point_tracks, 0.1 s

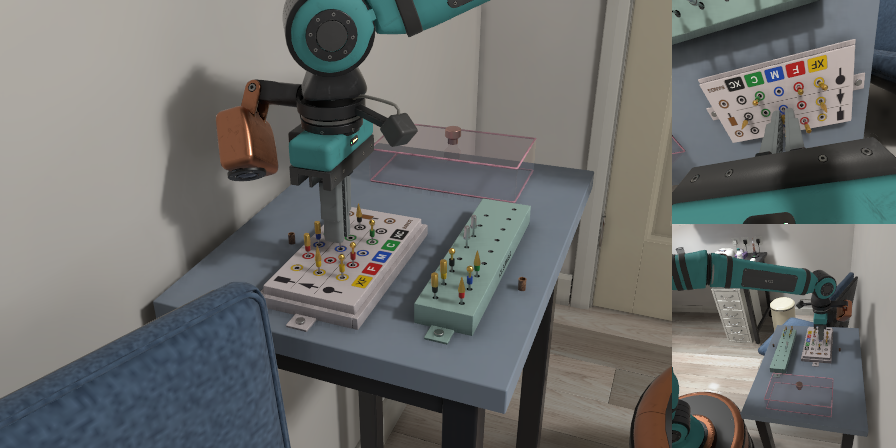R 1 4 828, 4 88 47, -43 44 -79, 6. Camera 442, -5 -88 -47
0: (331.2, 124.5, 0.772)
1: (341.1, 221.8, 0.838)
2: (331.2, 232.2, 0.818)

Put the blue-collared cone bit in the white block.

0: (331.7, 130.5, 0.775)
1: (343.5, 224.8, 0.846)
2: (329.5, 239.7, 0.817)
